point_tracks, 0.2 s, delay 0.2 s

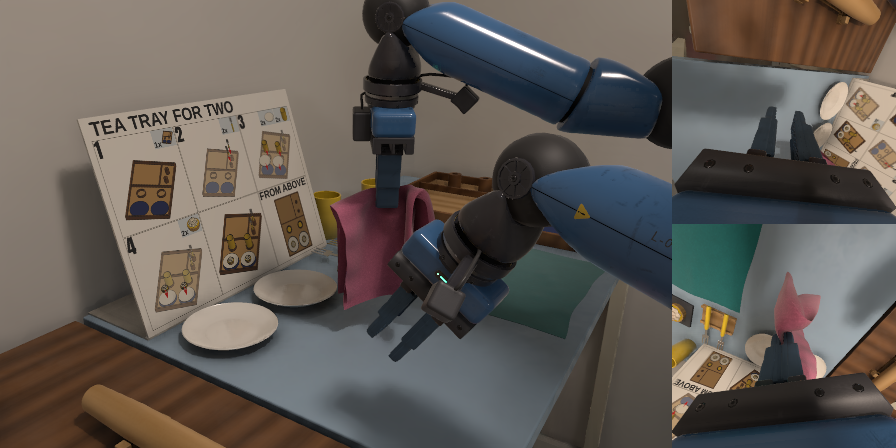R 65 -36 755, -1 90 44, 1 44 -90, 3. L 58 113 597, -48 66 58, -67 -70 25, 22. Base. Camera 411, 0 -94 -33
0: (390.3, 103.5, 0.702)
1: (384.9, 191.8, 0.765)
2: (386.4, 198.9, 0.745)
10: (462.4, 260.2, 0.528)
11: (377.5, 318.9, 0.602)
12: (406.2, 349.5, 0.592)
base: (0.000, 0.000, 0.000)

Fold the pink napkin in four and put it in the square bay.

0: (404.5, 87.2, 0.740)
1: (383.8, 168.1, 0.811)
2: (393.9, 176.1, 0.792)
10: (462.6, 260.2, 0.528)
11: (377.7, 318.9, 0.602)
12: (406.3, 349.5, 0.592)
